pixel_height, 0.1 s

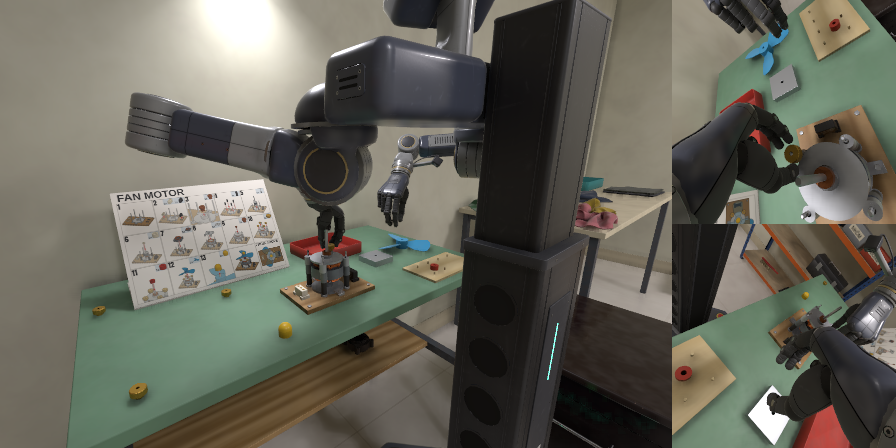R 178 236 923, 0 100 0, -55 0 -84, 40, tips 15 19 124, 24 74 125, 6 74 125, -10 41 66, -21 39 59. L -24 270 820, -11 99 -5, -62 -11 -78, 27, tips 15 -26 124, 23 -68 126, 6 -68 125, -10 -40 65, -21 -39 59. Base. Camera 388, 0 26 97, 100 2 0

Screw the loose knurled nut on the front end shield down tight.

R396219151500500500499t500500500i500500500m500500500r500500499l501500500 L328242118500462499501t500500500i500499500m500499499r500500501l501500500 B500500500
